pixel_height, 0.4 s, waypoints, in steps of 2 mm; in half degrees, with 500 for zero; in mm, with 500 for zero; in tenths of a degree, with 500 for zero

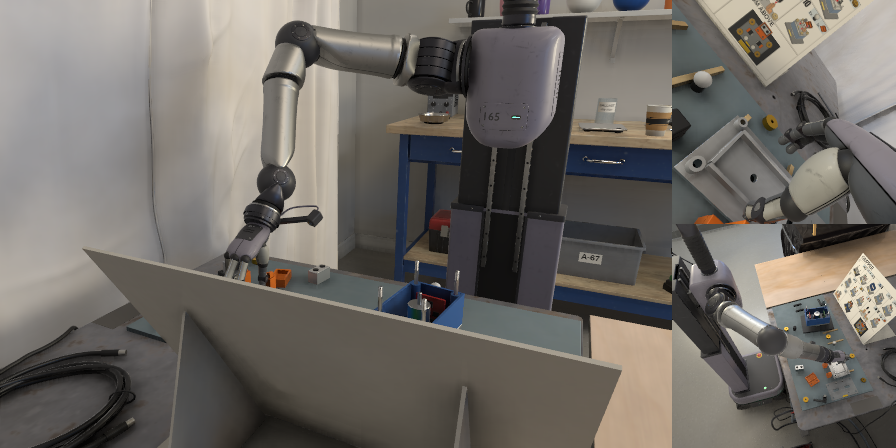R -147 359 738, -6 99 -10, -43 -11 -90, 66, tips 13 1 104, 20 79 106, 5 79 105, -8 34 55. Base. Camera 1146, 0 31 95, 100 0 0

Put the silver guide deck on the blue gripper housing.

R248305381500500500499t500500500m500500500r500500501 B500500500
